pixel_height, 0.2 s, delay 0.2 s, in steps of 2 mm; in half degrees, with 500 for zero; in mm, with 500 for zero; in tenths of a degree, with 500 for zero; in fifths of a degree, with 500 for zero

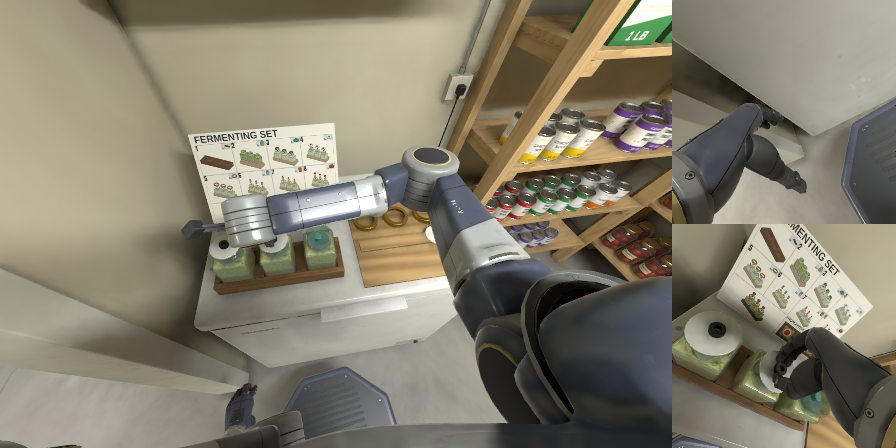R -157 469 328, 0 100 2, -15 -2 99, 18, tips 16 32 123, 24 65 125, 6 65 125, -10 43 56, -22 42 51. L -263 963 1, 0 100 0, 24 0 -97, 96, tips 15 12 123, 21 -106 124, 4 -106 125, -13 -107 122, -28 -104 102. Base. Head -14 52. Camera 1483, 0 79 62, 100 0 0

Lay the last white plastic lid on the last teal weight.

R272231517499500500513t499491501i500506500m500506500r500498506l500498505 L253409260 B500500500 E500500
